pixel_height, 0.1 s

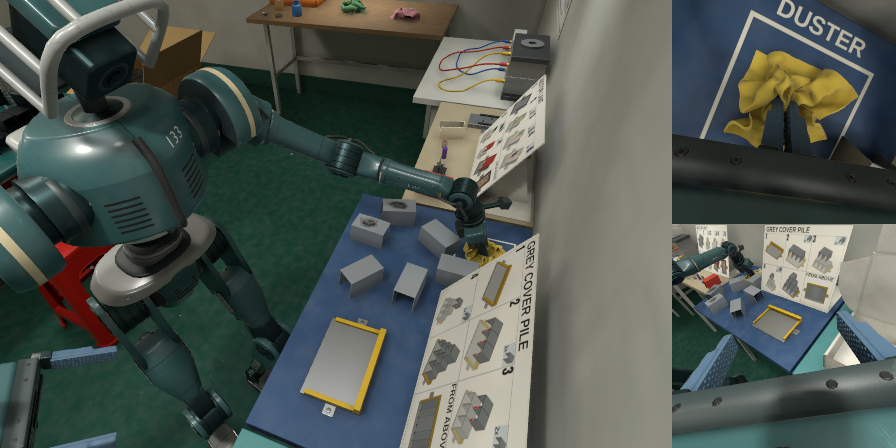R -311 491 207, 87 35 35, 38 -1 -93, 110. L 363 803 708, 41 91 -6, -16 1 -99, 4. Base. Camera 826, -3 70 72, 100 4 0

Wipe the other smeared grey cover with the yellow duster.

R106394335 L484244045500500500496 B500500500
